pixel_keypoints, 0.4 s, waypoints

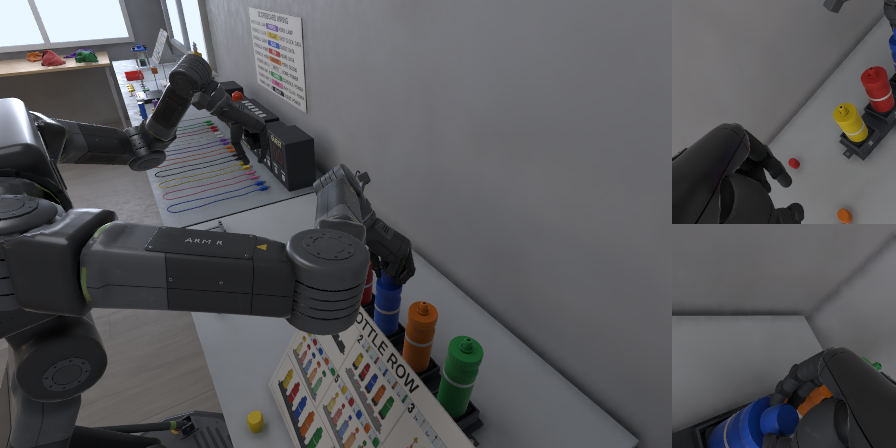R 113 105 799, 4 83 55, 93 17 -32, 21, tips 15 26 124, 24 61 125, 6 62 124, -10 42 56, -22 42 51. L -200 -158 927, 1 83 55, -97 14 -18, 8, tips 15 -30 125, 15 -63 126, 6 -43 75, -10 -40 66, -22 -39 59. Base. Camera 732, -1 -83 -56

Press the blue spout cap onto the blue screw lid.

R555511509545579505557583511t504528490i498488496m500488495r500500500l500500500 L411328501412402500423401500t500500500i501500500m500500499r500500500l500500500 B500500500
